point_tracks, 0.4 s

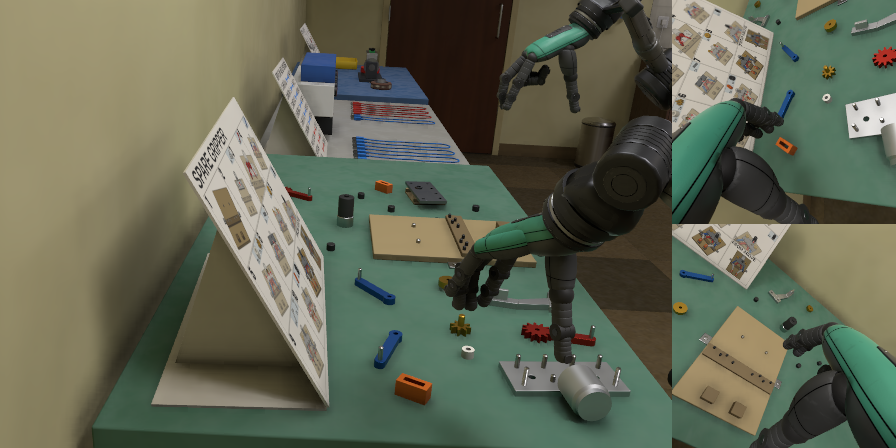R 348 -204 1140, -5 94 35, -100 -5 -2, 96, tips 15 -12 123, 23 106 124, 6 106 125, -10 40 67, -22 38 62. L 183 98 672, -5 93 35, 49 33 -81, 96, tips 15 12 123, 21 -106 124, 4 -106 125, -13 -107 122, -28 -104 102. Base. Camera 446, 5 -94 -35
0: (551.1, 30.2, 1.098)
1: (573.3, 105.2, 1.141)
2: (505.5, 101.4, 1.139)
3: (0.015, -0.012, 0.123)
4: (0.023, 0.106, 0.124)
5: (0.006, 0.106, 0.125)
6: (-0.010, 0.040, 0.067)
7: (-0.022, 0.038, 0.062)
10: (536.7, 208.2, 0.629)
11: (561.7, 349.0, 0.625)
12: (479.3, 296.6, 0.719)
13: (0.015, 0.012, 0.123)
14: (0.021, -0.106, 0.124)
15: (0.004, -0.106, 0.125)
16: (-0.013, -0.107, 0.122)
17: (-0.028, -0.104, 0.102)
base: (0.000, 0.000, 0.000)

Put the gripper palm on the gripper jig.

0: (546.0, 34.2, 1.105)
1: (569.2, 108.5, 1.146)
2: (502.4, 106.0, 1.139)
5: (0.005, 0.106, 0.125)
6: (-0.011, 0.040, 0.066)
7: (-0.021, 0.039, 0.060)
10: (536.7, 208.1, 0.630)
11: (561.7, 348.9, 0.625)
12: (479.3, 296.5, 0.719)
